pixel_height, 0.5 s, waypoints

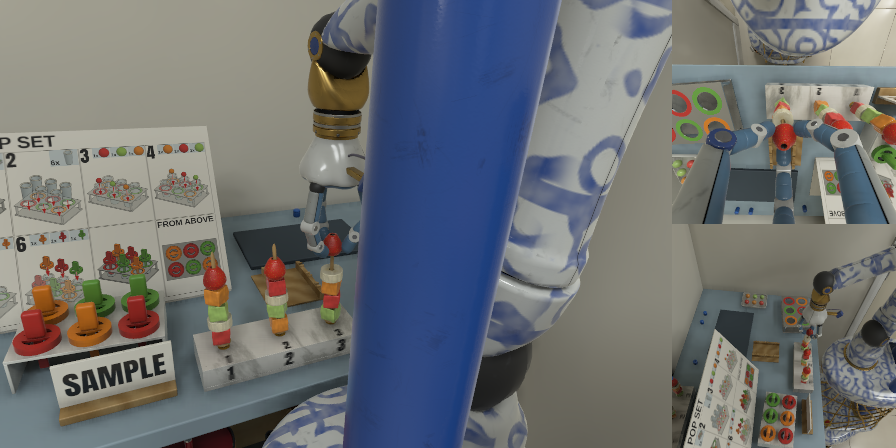R 8 268 560, 1 100 0, -100 1 7, 24, tips 0 -20 146, 18 11 146, -17 9 147. Base. Camera 438, 2 40 92, 100 -5 0

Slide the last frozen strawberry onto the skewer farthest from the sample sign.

R330257145500500500502t500499500i501501500m499500500
